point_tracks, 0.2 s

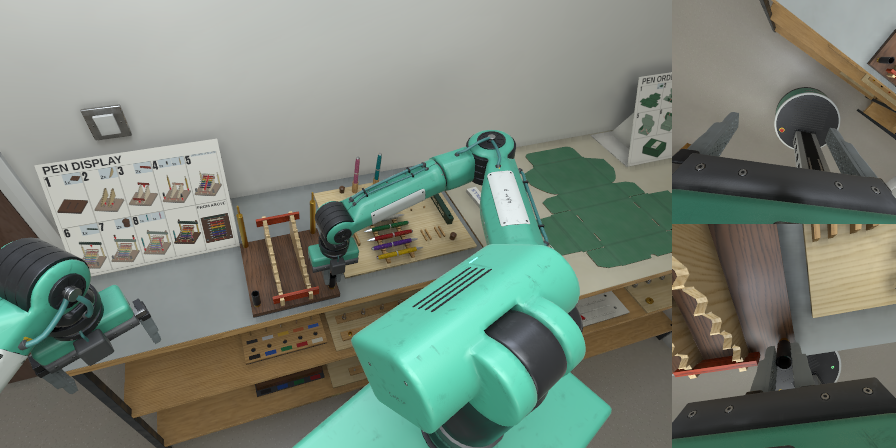R -10 135 1022, -4 66 75, 96 -19 22, 18. L -324 195 592, -4 66 75, 78 -45 44, 110. Camera 915, 4 -66 -75
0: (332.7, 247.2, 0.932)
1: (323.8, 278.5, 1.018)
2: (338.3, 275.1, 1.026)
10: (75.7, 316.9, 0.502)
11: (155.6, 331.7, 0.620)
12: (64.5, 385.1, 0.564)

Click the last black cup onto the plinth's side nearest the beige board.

0: (332.6, 246.4, 0.931)
1: (327.1, 277.0, 1.019)
2: (334.9, 275.2, 1.023)
10: (75.7, 316.2, 0.502)
11: (155.5, 331.2, 0.621)
12: (64.4, 384.5, 0.564)
